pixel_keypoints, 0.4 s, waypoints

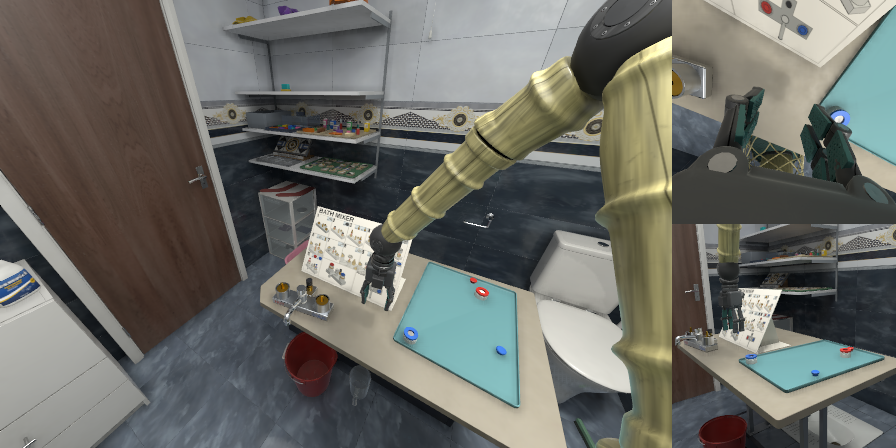R 131 240 724, -1 85 52, 93 20 -30, 60. Base. Camera 702, 0 -86 -51

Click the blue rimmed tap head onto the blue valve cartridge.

R583601449561636454588647452 B500500500
